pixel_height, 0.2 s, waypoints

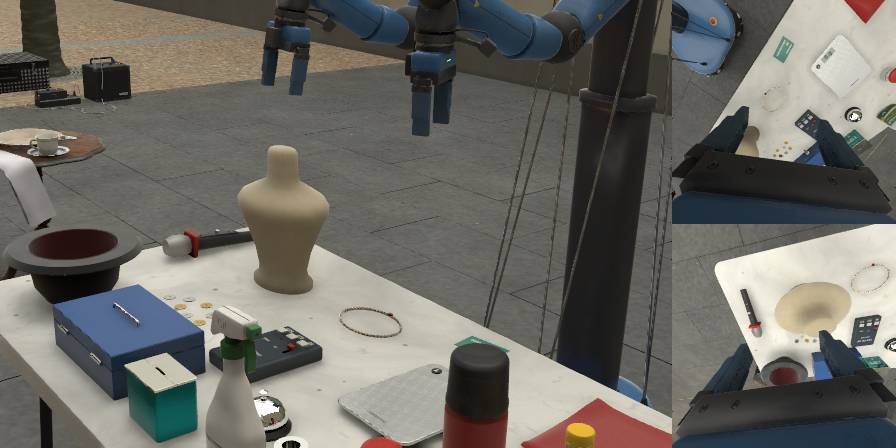R -107 357 1934, -13 99 -5, 60 4 -80, 94. L 167 350 1564, 0 100 0, -42 0 -91, 94. Camera 762, 0 32 95, 100 -1 0

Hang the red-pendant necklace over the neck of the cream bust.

R277083404497500508500 L430121412499554501500
